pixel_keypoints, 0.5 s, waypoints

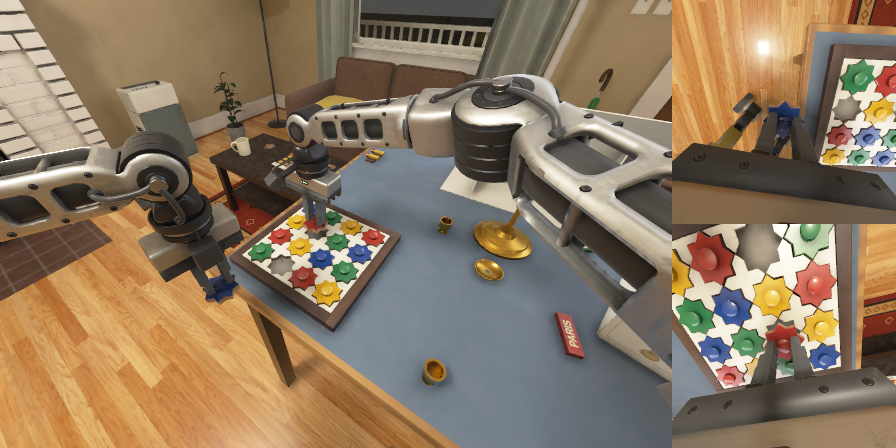R -47 -15 584, 0 74 67, -81 -40 43, 20. L -193 93 417, 0 74 67, 71 -47 52, 20. Base. Camera 447, 0 -74 -67

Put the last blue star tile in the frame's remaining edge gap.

R476431517482500522476494507 L353502499388578488375588512 B500500500
